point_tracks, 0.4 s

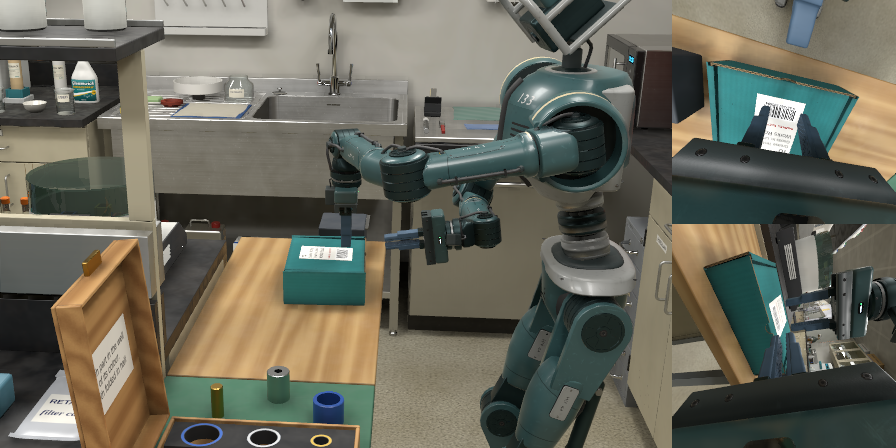R 118 38 1897, -99 11 8, -13 -94 -33, 8. L 22 29 1891, 0 95 32, -4 32 -95, 40. Base. Camera 760, 1 -94 -33
0: (444.5, 234.5, 1.888)
1: (390.0, 246.6, 1.902)
2: (388.6, 234.6, 1.893)
10: (345.6, 183.3, 1.852)
11: (344.9, 241.3, 1.862)
12: (345.7, 232.0, 1.919)
base: (0.000, 0.000, 0.000)

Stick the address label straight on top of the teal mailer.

0: (444.6, 234.5, 1.888)
1: (390.1, 246.8, 1.902)
2: (388.6, 234.4, 1.892)
10: (355.0, 161.4, 1.808)
11: (354.2, 220.9, 1.818)
12: (354.8, 212.0, 1.875)
